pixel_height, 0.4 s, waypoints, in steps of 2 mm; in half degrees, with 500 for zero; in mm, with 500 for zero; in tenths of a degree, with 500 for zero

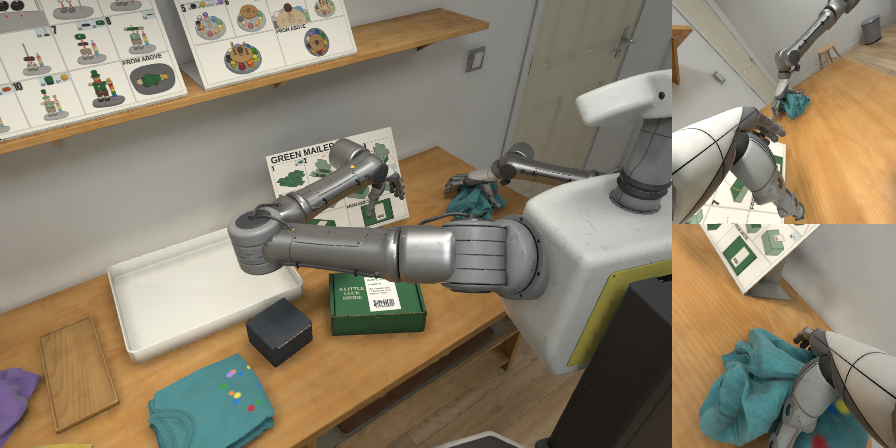R 446 946 1293, 0 100 -1, -83 0 55, 104, tips 6 -39 115, 25 142 111, 7 143 112, -12 143 108. L 124 763 1044, 7 100 6, -72 9 -69, 99, tips 9 6 134, 25 -109 135, 6 -109 136, -11 -109 131. Base. Camera 1780, -1 62 78, 100 2 0

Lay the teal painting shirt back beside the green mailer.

R470205411501500500500t500500500m500500501r500500500 L385203509500500500501t500500500i500500501m500500499r500501501
